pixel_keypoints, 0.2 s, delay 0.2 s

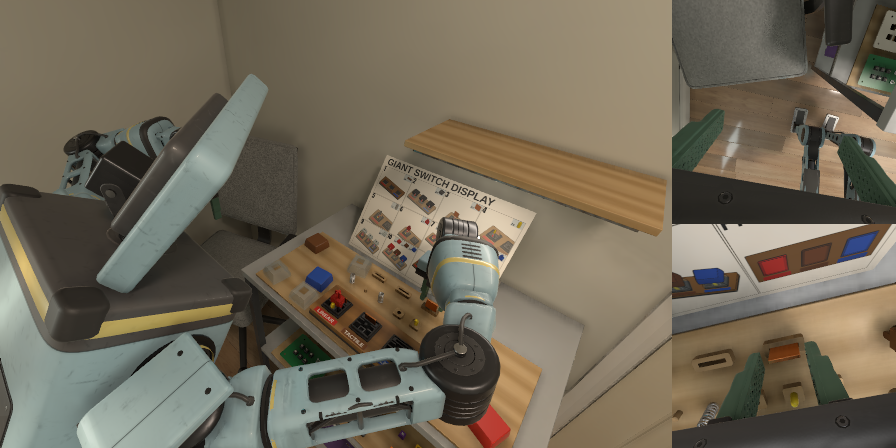R 242 190 777, -4 80 60, 74 43 -52, 40. L -386 -52 929, -5 80 60, 74 43 -52, 110. Base. Camera 658, 5 -80 -60

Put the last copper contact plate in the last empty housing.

R607563504587606499603621508 L361418500 B500500500
